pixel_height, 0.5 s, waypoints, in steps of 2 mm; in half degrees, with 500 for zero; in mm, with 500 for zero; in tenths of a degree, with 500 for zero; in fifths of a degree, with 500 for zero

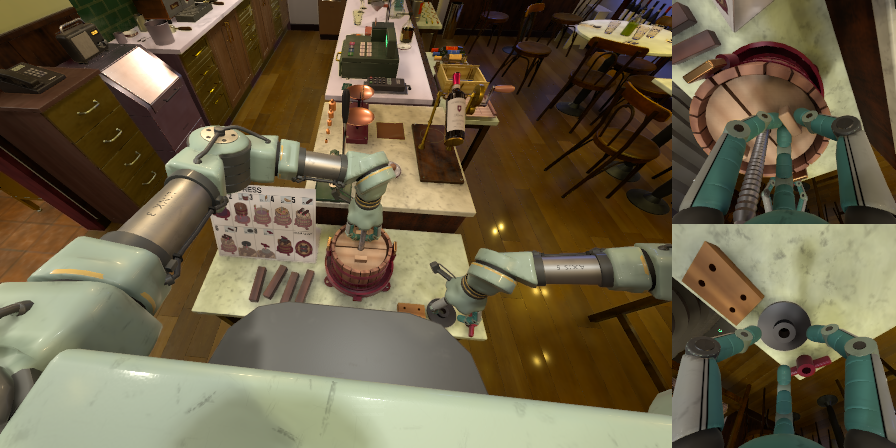R 309 674 201, 0 100 0, 98 0 22, 59, tips 0 -37 146, 33 19 146, -32 19 146. L 71 577 375, -1 100 2, 10 -2 99, 11, tips 0 21 147, 8 -5 146, -9 -5 145. Base. Head 5 54. Camera 1388, 0 81 58, 100 0 0

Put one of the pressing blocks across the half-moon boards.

R448306357500500500501t500500500i499500500m500500500 L362219442500500500523t500506500i513493500m488493501 B500500500
